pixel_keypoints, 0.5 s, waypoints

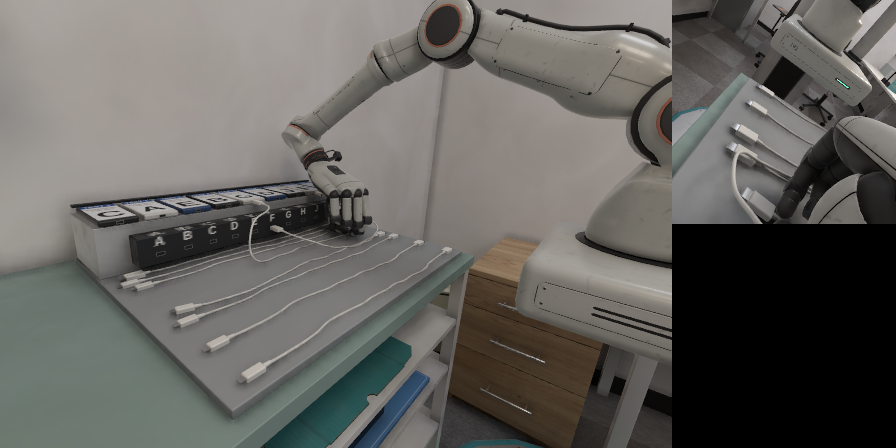R 32 33 799, 5 98 17, 69 9 -72, 0, tips 24 51 153, 27 75 157, 9 61 105, -14 57 94, -31 56 85. Base. Camera 254, 5 -96 -27

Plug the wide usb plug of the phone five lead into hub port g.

R510452505509523503515525503t503517493i504484490m500500492r500501493l501501494
